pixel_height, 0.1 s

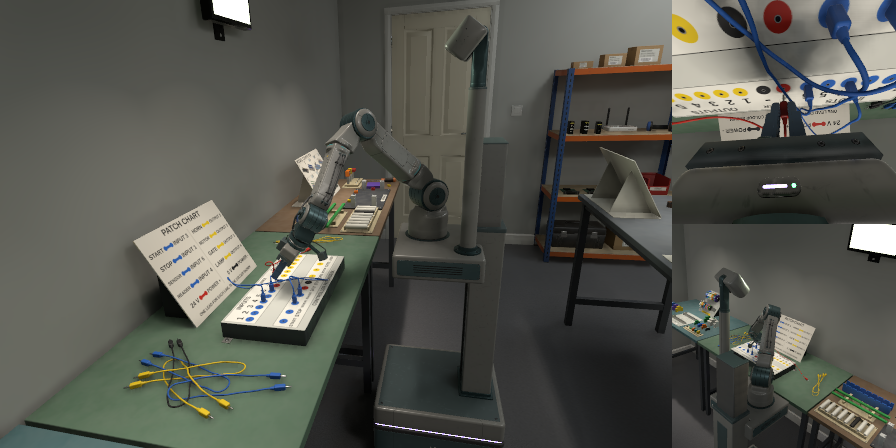R -207 545 1146, -56 82 13, -23 0 -97, 11. Base. Camera 639, -1 32 95, 100 5 0

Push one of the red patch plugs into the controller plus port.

R277273091500500500489 B500500500
